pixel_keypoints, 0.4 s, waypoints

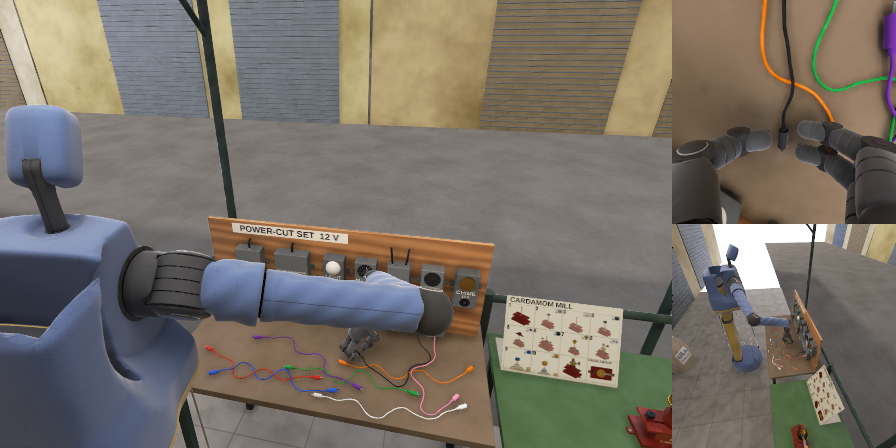R 89 502 1597, -7 83 55, -82 27 -51, 27, tips 0 -25 159, 15 25 160, -15 24 160. Base. Camera 1197, -1 -89 -46

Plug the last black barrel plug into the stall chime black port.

R525662506525690504518695508t500501499i500498500m500498500 B500500500
